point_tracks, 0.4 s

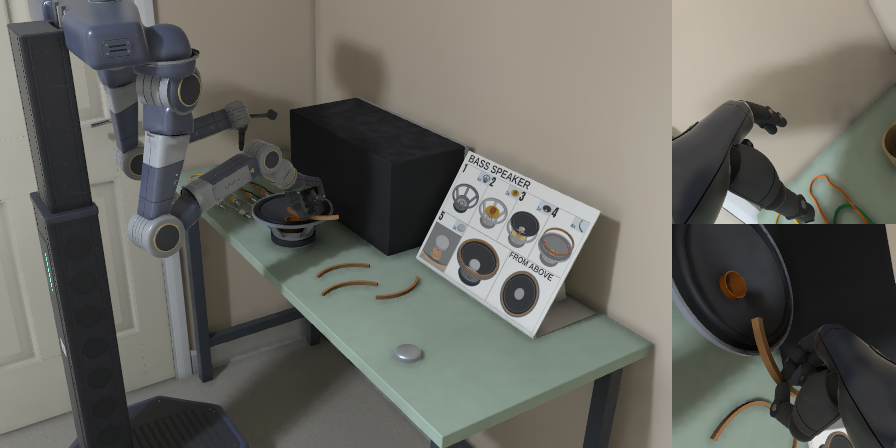R -60 -13 1877, 39 88 27, 33 -41 85, 0, tips 18 36 106, 19 54 108, 6 44 66, -10 42 59, -21 41 54. L -293 -278 2324, -9 55 83, 16 83 -54, 94, tips 15 8 124, 24 -101 125, 6 -101 125, -10 -40 66, -22 -39 59. Base. Camera 930, 0 -90 -44
0: (290.8, 173.8, 1.845)
1: (309.1, 219.2, 1.869)
2: (312.0, 215.9, 1.886)
3: (0.018, 0.036, 0.106)
4: (0.019, 0.054, 0.108)
5: (0.006, 0.044, 0.066)
6: (-0.010, 0.042, 0.059)
7: (-0.021, 0.041, 0.054)
10: (238.0, 104.7, 2.224)
11: (240.4, 146.0, 2.293)
12: (237.0, 117.5, 2.354)
13: (0.015, 0.008, 0.124)
14: (0.024, -0.101, 0.125)
15: (0.006, -0.101, 0.125)
16: (-0.010, -0.040, 0.066)
17: (-0.022, -0.039, 0.059)
base: (0.000, 0.000, 0.000)

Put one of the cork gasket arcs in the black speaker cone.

0: (263.3, 171.7, 1.872)
1: (282.9, 215.4, 1.902)
2: (284.9, 212.1, 1.919)
3: (0.018, 0.038, 0.105)
4: (0.020, 0.051, 0.106)
5: (0.006, 0.044, 0.067)
6: (-0.010, 0.041, 0.060)
10: (238.0, 104.7, 2.224)
11: (240.3, 146.0, 2.293)
12: (236.9, 117.5, 2.354)
16: (-0.010, -0.040, 0.065)
17: (-0.021, -0.039, 0.059)
